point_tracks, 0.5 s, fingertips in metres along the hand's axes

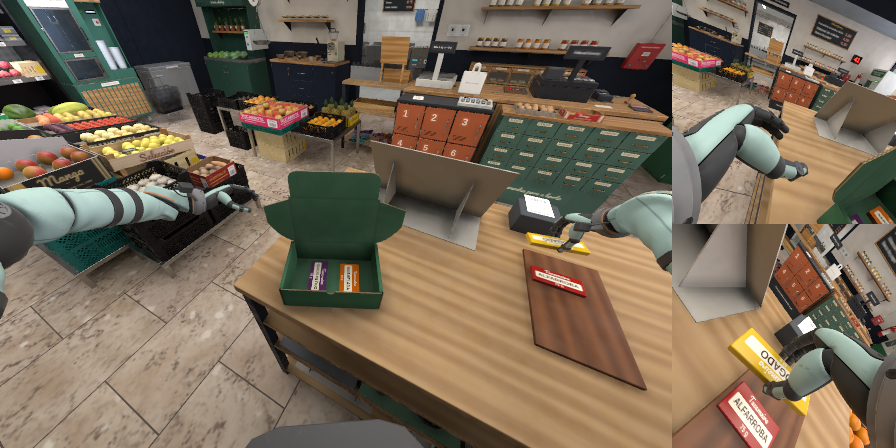R 584 47 590, 1 74 67, 28 -65 71, 34, tips 13 15 105, 18 62 105, 3 62 105. L -241 -61 634, 90 34 26, -4 67 -74, 48, tips 13 -9 105, 18 -70 105, 4 -69 105. Base. Camera 1417, 0 -74 -67
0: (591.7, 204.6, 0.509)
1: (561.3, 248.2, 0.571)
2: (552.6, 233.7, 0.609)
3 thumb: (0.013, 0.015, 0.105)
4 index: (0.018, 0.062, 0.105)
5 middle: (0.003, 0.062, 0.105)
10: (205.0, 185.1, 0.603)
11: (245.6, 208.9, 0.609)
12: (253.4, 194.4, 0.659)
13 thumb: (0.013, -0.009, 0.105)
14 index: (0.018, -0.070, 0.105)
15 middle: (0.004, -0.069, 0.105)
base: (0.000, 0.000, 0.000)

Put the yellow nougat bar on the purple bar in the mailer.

0: (536.3, 212.3, 0.489)
1: (514.3, 254.3, 0.556)
2: (500.9, 243.3, 0.584)
3 thumb: (0.015, 0.041, 0.098)
4 index: (0.017, 0.044, 0.100)
5 middle: (0.003, 0.053, 0.102)
10: (205.0, 185.1, 0.603)
11: (245.6, 209.0, 0.609)
12: (253.4, 194.4, 0.659)
